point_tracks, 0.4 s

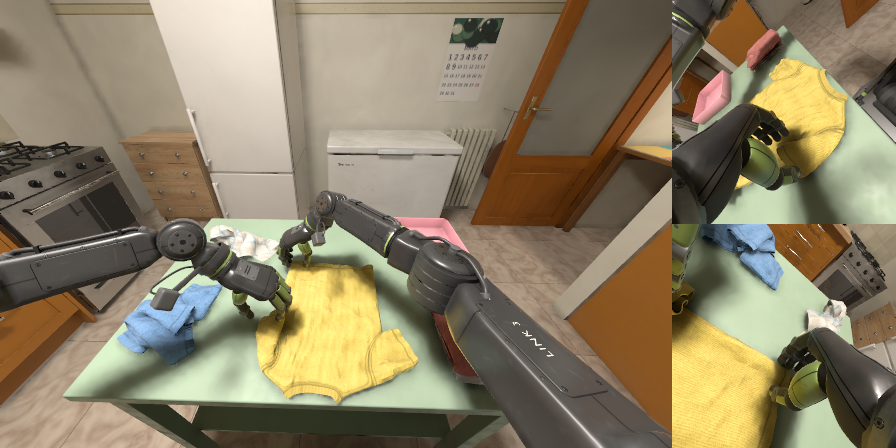R -116 114 658, 0 81 59, -100 -6 7, 33, tips 15 23 124, 21 71 125, 4 71 125, -12 71 121, -27 73 110. L -153 192 478, 0 81 58, -100 0 -1, 46, tips 15 -16 124, 21 -77 125, 4 -78 125, -13 -78 121, -28 -80 110. Base. Camera 1312, 0 -81 -58
0: (290.9, 229.7, 0.587)
1: (304.5, 262.5, 0.656)
2: (286.8, 261.3, 0.660)
3: (0.015, 0.023, 0.124)
4: (0.021, 0.071, 0.125)
5: (0.004, 0.071, 0.125)
6: (-0.012, 0.071, 0.121)
7: (-0.027, 0.073, 0.110)
10: (251.6, 274.8, 0.408)
11: (247.9, 313.1, 0.477)
12: (279.0, 313.0, 0.478)
13: (0.015, -0.016, 0.124)
14: (0.021, -0.077, 0.125)
15: (0.004, -0.078, 0.125)
16: (-0.013, -0.078, 0.121)
17: (-0.028, -0.080, 0.110)
base: (0.000, 0.000, 0.000)

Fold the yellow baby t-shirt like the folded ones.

0: (290.9, 230.7, 0.592)
1: (304.4, 263.2, 0.661)
2: (286.7, 261.9, 0.665)
4: (0.021, 0.071, 0.126)
5: (0.004, 0.071, 0.126)
6: (-0.012, 0.071, 0.122)
7: (-0.028, 0.074, 0.109)
10: (260.3, 274.7, 0.414)
11: (253.2, 312.1, 0.484)
12: (288.6, 312.0, 0.485)
13: (0.014, -0.011, 0.124)
14: (0.021, -0.082, 0.125)
15: (0.004, -0.083, 0.125)
16: (-0.013, -0.083, 0.121)
17: (-0.028, -0.085, 0.110)
